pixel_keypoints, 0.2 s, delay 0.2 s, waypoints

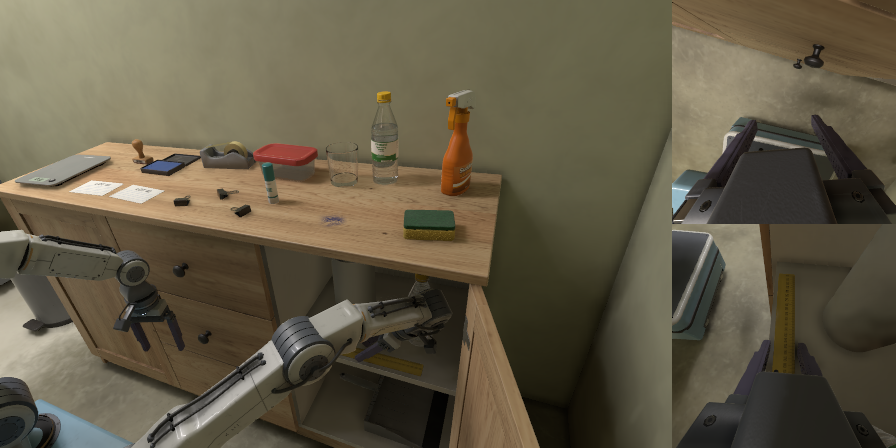R 69 310 954, -54 56 63, 40 -49 77, 39. L -435 306 974, 8 86 51, 100 -4 -8, 80. Camera 1216, -8 -86 -51

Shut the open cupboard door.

R556654473520690485531669477 L312627500
